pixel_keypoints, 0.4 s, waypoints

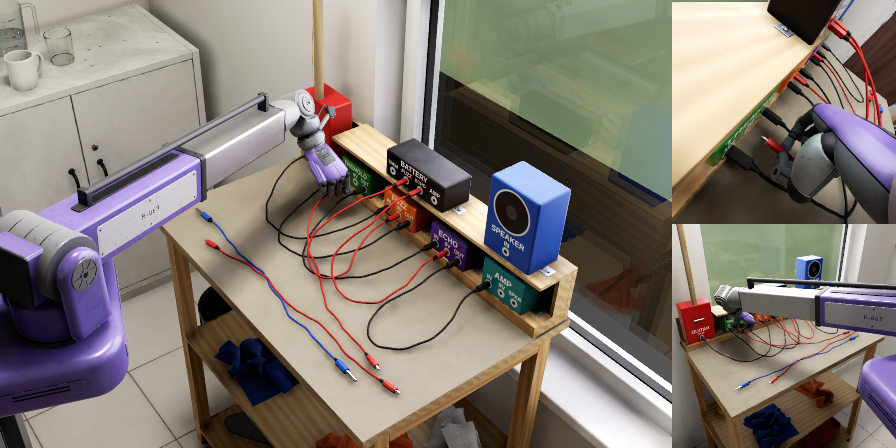R -1 -73 2026, 3 67 74, 65 55 -53, 0, tips 18 37 105, 19 55 104, 7 33 70, -8 29 64, -17 31 57. Base. Camera 2053, 0 -80 -61

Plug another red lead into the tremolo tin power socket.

R503394504501444505508454503t503524480i506477478m500500500r500500499l500500501 B500500500
